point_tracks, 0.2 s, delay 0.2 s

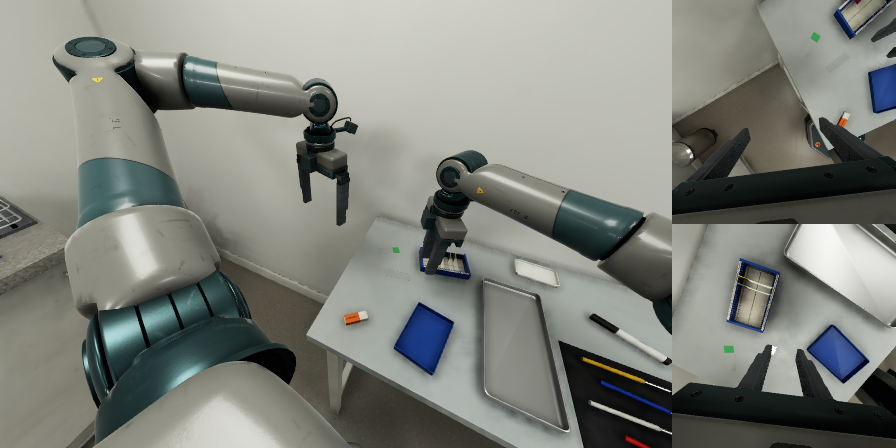R 243 100 606, 0 78 63, -7 63 -78, 45. L -35 -43 616, 0 77 63, 68 46 -56, 128. Base. Camera 566, 0 -77 -63
0: (440.0, 226.0, 0.531)
1: (424.1, 252.0, 0.631)
2: (430.1, 270.5, 0.581)
10: (320.2, 165.4, 0.540)
11: (341.4, 219.6, 0.574)
12: (305.2, 196.2, 0.657)
base: (0.000, 0.000, 0.000)

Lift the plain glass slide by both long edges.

0: (416.4, 236.7, 0.593)
1: (408.1, 258.9, 0.693)
2: (406.9, 275.6, 0.645)
10: (320.2, 165.5, 0.540)
11: (341.3, 219.7, 0.574)
12: (305.2, 196.3, 0.657)
